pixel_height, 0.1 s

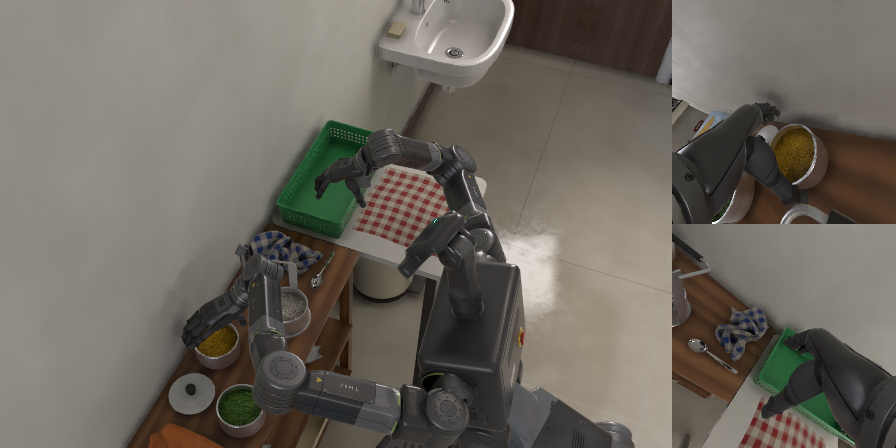R 3 1484 1392, 0 100 0, -95 0 31, 96, tips 15 -12 123, 21 106 124, 4 106 125, -13 107 122, -28 104 102. L -297 1581 1053, -13 99 -5, 92 14 38, 96, tips 15 23 117, 21 -117 117, 4 -118 119, -12 -118 115, -28 -115 95. Base. Camera 1656, 0 75 66, 100 1 0

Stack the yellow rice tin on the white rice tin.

R340198173 L216335051t500500501i500500500r500500500l500500500 B500500500
